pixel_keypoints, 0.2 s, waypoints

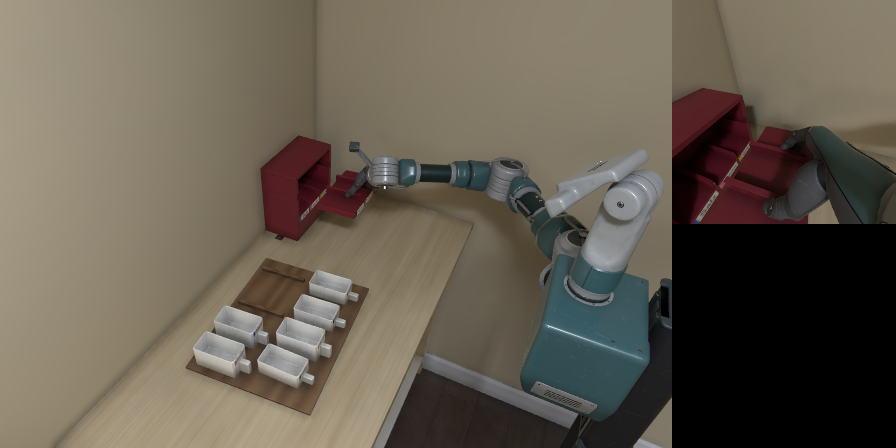R 56 -112 1501, -54 47 70, 43 -56 71, 71, tips 15 5 125, 23 91 126, 6 91 125, -10 43 56, -22 42 51. Base. Camera 1050, 2 -78 -63

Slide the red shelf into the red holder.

R533404507504446511516427503t502529497i499482500m500490499r500500500l500500500 B500500500
